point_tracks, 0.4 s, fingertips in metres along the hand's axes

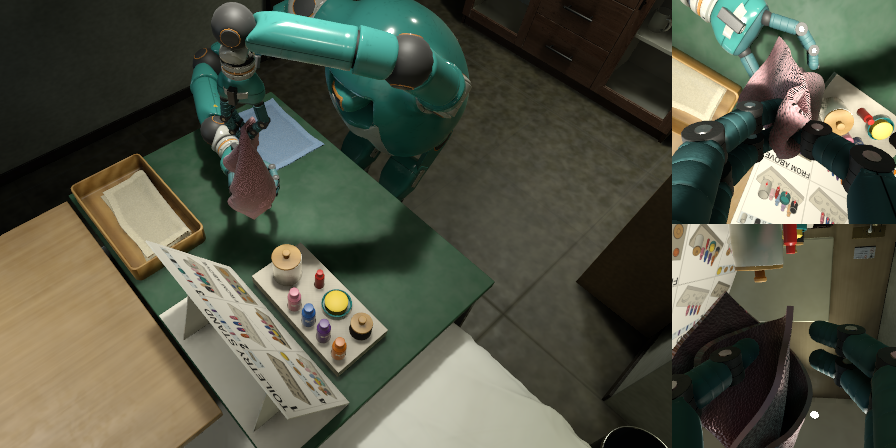R -168 -72 1160, 57 69 -45, 82 -44 37, 36, tips 0 -27 145, 12 26 147, -12 26 146. L -180 -186 1015, -6 58 81, 95 28 -14, 0, tips 0 9 146, 12 -5 146, -12 -5 148. Base. Camera 1057, 5 -58 -81
0: (236.4, 158.5, 1.213)
1: (251.1, 196.7, 1.149)
2: (272.3, 186.5, 1.170)
3 thumb: (0.000, -0.027, 0.145)
4 index: (0.012, 0.026, 0.147)
5 middle: (-0.012, 0.026, 0.146)
10: (239.6, 81.9, 0.918)
11: (250.0, 131.5, 1.014)
12: (240.8, 128.9, 1.017)
13 thumb: (0.000, 0.009, 0.146)
14 index: (0.012, -0.005, 0.146)
15 middle: (-0.012, -0.005, 0.148)
base: (0.000, 0.000, 0.000)

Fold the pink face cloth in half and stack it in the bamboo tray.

0: (237.3, 159.8, 1.212)
1: (251.8, 198.1, 1.148)
2: (273.0, 187.9, 1.168)
3 thumb: (0.000, -0.027, 0.146)
13 thumb: (0.000, -0.014, 0.133)
14 index: (0.012, 0.012, 0.138)
15 middle: (-0.012, 0.016, 0.137)
